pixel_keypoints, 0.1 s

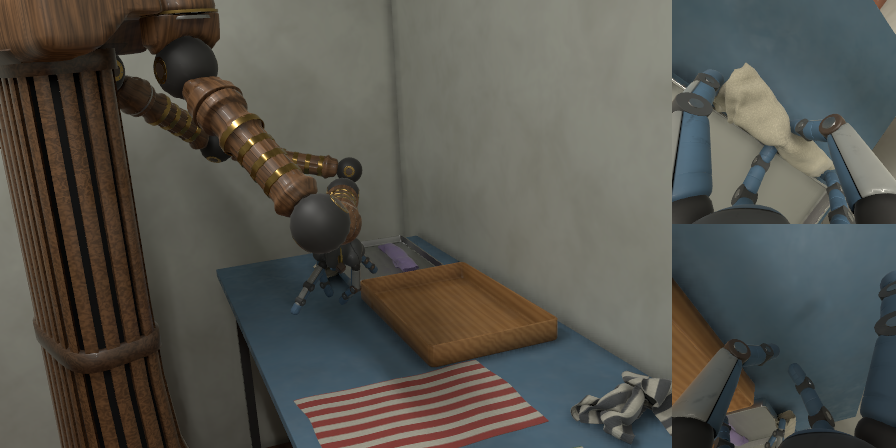R 1 181 1773, -5 89 45, -72 -35 59, 25, tips 0 -22 179, 146 0 157, 0 22 179, -146 0 158. L -31 101 2191, -26 95 17, -94 -21 -26, 31, tips 0 24 179, 116 0 177, 0 -27 179, -116 0 177. Base. Camera 725, -8 -96 -26

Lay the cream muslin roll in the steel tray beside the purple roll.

R502543500507609499492597501i500500500m500501501r500500500 L502491501488543502498546500t500491496i500500500m500515493r500500500 B500500500
